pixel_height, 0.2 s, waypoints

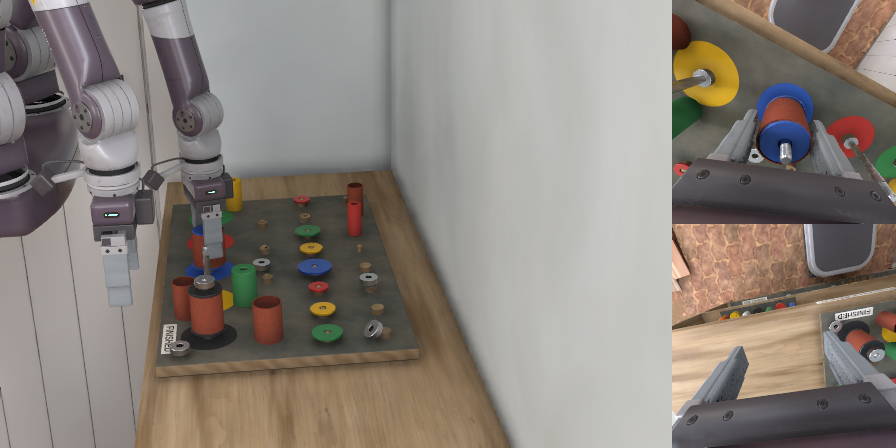R -284 594 1228, 0 100 0, -10 0 100, 94. L -230 726 1632, 0 100 0, -35 0 93, 63. Base. Camera 798, -1 39 92, 100 2 0

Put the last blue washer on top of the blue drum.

R123277205500500500500 L207227098500502500500 B500500500
